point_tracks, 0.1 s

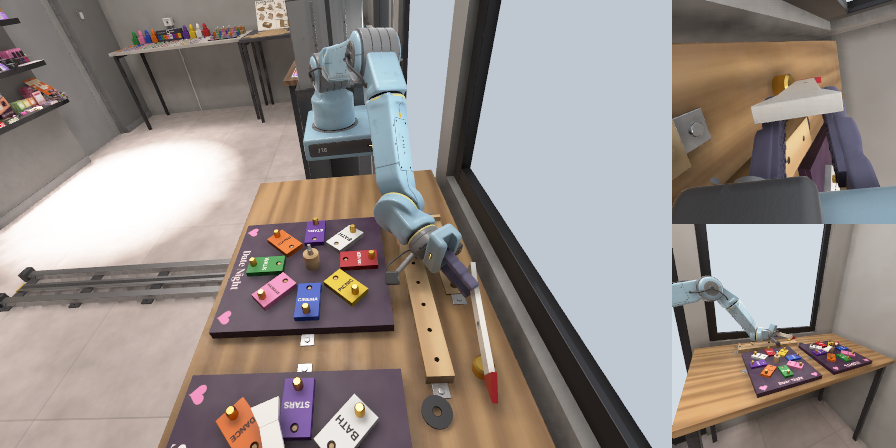R 217 107 525, 47 71 -52, -12 -54 -84, 23. Base. Camera 471, -10 -78 -62
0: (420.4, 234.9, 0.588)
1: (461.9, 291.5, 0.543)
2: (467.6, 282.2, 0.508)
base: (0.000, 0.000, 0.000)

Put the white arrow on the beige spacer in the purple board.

0: (419.4, 229.8, 0.598)
1: (460.6, 284.0, 0.550)
2: (464.7, 277.0, 0.522)
